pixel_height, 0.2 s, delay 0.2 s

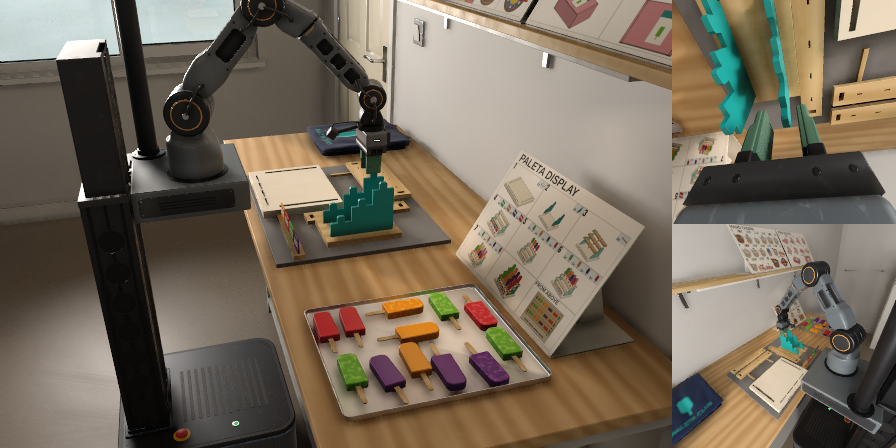R 84 598 1518, 0 100 0, -26 0 97, 32. Base. Camera 775, -1 45 89, 100 1 0

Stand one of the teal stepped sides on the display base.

R370177142 B500500500
